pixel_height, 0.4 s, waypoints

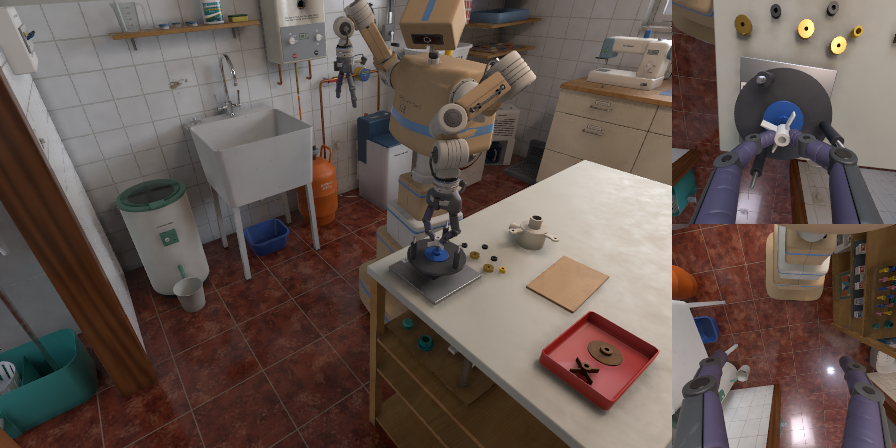R 20 367 1408, 0 100 0, 39 0 -92, 126, tips 0 -74 146, 0 74 147. L 244 577 796, 0 100 0, 69 0 -72, 9, tips 0 11 145, 0 -14 146. Base. Camera 702, -3 55 84, 100 5 0

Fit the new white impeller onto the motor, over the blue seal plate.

R345098335500500500500 L437243107500498500491t500466478i500552455 B499500500
